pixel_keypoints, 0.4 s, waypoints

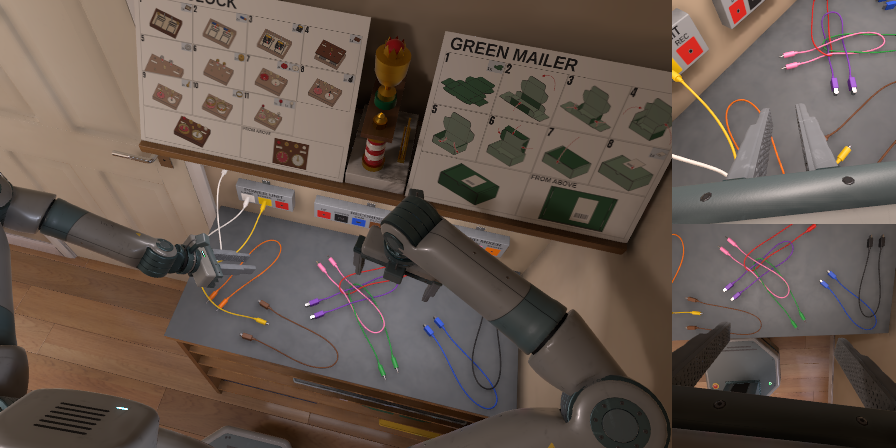R 111 111 919, 1 42 91, 92 36 -17, 128. L -235 105 1242, 62 12 77, 47 74 -49, 30. Base. Camera 1285, 4 -52 -85

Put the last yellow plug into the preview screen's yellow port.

R563551500 L367593513407625490409599493 B500500500
